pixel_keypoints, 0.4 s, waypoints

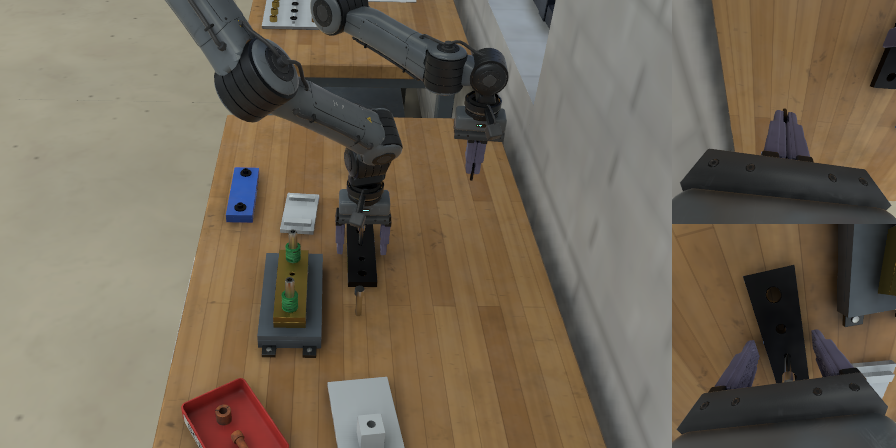R 51 43 1461, -2 79 62, -100 -2 -2, 75. L 277 -118 1491, -2 79 62, -99 -8 7, 5. Base. Camera 963, 2 -79 -62

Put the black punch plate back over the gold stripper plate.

R526468507538540506511539507 L643334500630411500639412500 B500500500
